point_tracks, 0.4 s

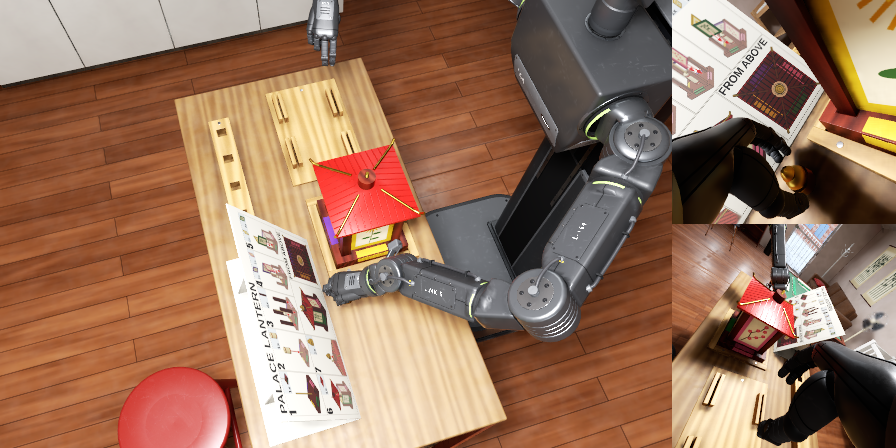R -12 -377 1312, -1 44 90, -9 89 -44, 51, tips 13 8 105, 20 71 106, 5 71 105, -8 34 56, -18 33 50. L 24 149 1328, -1 44 90, 99 10 -4, 44, tips 13 -11 104, 20 -67 106, 5 -67 106, -8 -34 56, -18 -33 50. Base. Camera 1296, 1 -44 -90
0: (329.1, 6.9, 1.204)
1: (330.8, 36.6, 1.328)
2: (327.8, 61.7, 1.297)
3: (0.013, 0.008, 0.105)
4: (0.020, 0.071, 0.106)
5: (0.005, 0.071, 0.105)
6: (-0.008, 0.034, 0.056)
7: (-0.018, 0.033, 0.050)
10: (347.3, 270.8, 1.220)
11: (360.3, 292.6, 1.326)
12: (331.3, 289.4, 1.329)
13: (0.013, -0.011, 0.104)
14: (0.020, -0.067, 0.106)
15: (0.005, -0.067, 0.106)
16: (-0.008, -0.034, 0.056)
17: (-0.018, -0.033, 0.050)
base: (0.000, 0.000, 0.000)

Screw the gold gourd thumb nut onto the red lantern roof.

0: (329.2, 7.0, 1.204)
1: (330.8, 36.7, 1.328)
2: (327.8, 61.8, 1.297)
3: (0.013, 0.007, 0.105)
6: (-0.008, 0.034, 0.055)
7: (-0.018, 0.033, 0.049)
10: (347.4, 274.7, 1.240)
11: (356.6, 295.5, 1.346)
12: (335.0, 293.1, 1.348)
13: (0.013, -0.018, 0.104)
14: (0.020, -0.058, 0.106)
15: (0.005, -0.059, 0.105)
16: (-0.008, -0.034, 0.055)
